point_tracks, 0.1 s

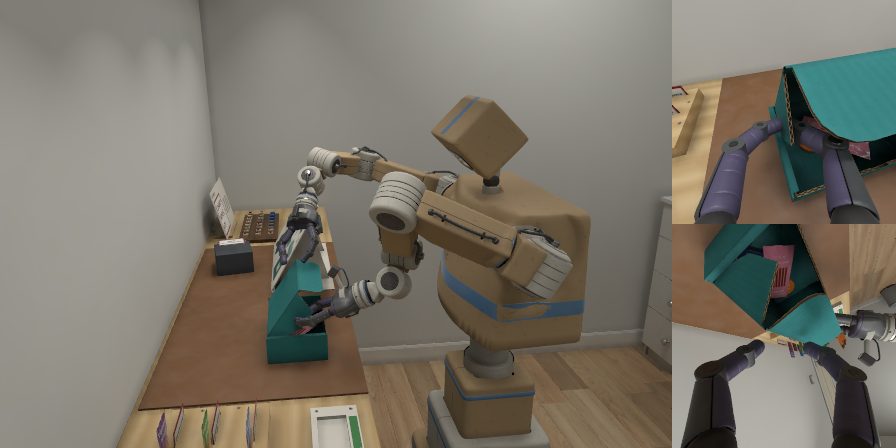R -105 87 1366, -16 86 -48, 85 -13 -52, 45, tips 0 -31 146, 0 30 147. L -83 216 1236, -89 37 28, 16 -30 94, 0, tips 0 7 145, 0 -6 144. Base. Camera 693, -3 -95 -30
0: (302.3, 216.7, 1.423)
1: (283.1, 258.6, 1.382)
2: (303.7, 256.0, 1.349)
3: (0.000, -0.031, 0.146)
4: (0.000, 0.030, 0.147)
10: (345.6, 300.0, 1.203)
11: (299.8, 315.5, 1.246)
12: (297.9, 319.6, 1.227)
13: (0.000, 0.007, 0.145)
14: (0.000, -0.006, 0.144)
base: (0.000, 0.000, 0.000)

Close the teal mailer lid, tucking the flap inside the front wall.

0: (304.4, 222.5, 1.423)
1: (285.7, 264.7, 1.381)
2: (306.2, 262.1, 1.348)
10: (345.6, 300.5, 1.204)
11: (300.0, 316.4, 1.247)
12: (298.1, 320.5, 1.228)
13: (0.000, -0.019, 0.128)
14: (0.000, 0.026, 0.124)
